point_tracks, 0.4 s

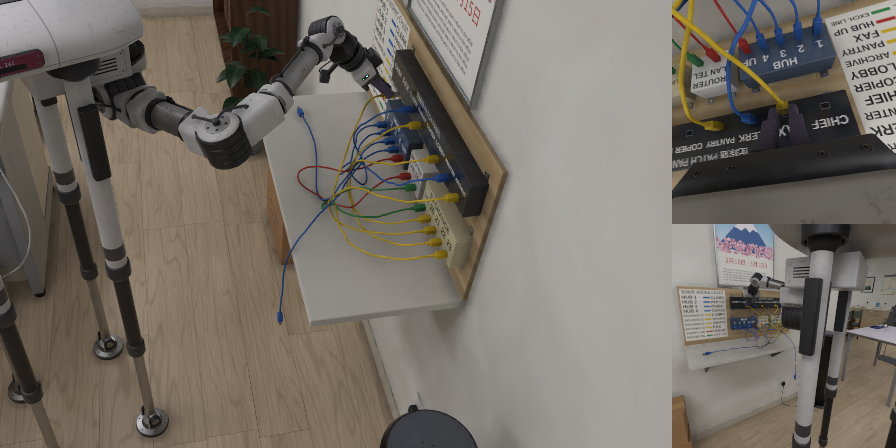R 122 -320 1678, 64 44 64, -22 -69 69, 14. Base. Camera 1988, 8 -72 -69
0: (355.0, 59.8, 1.602)
1: (387.9, 93.1, 1.667)
2: (384.0, 85.2, 1.690)
base: (0.000, 0.000, 0.000)

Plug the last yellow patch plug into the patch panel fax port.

0: (359.6, 60.0, 1.605)
1: (391.0, 91.7, 1.675)
2: (388.7, 87.0, 1.689)
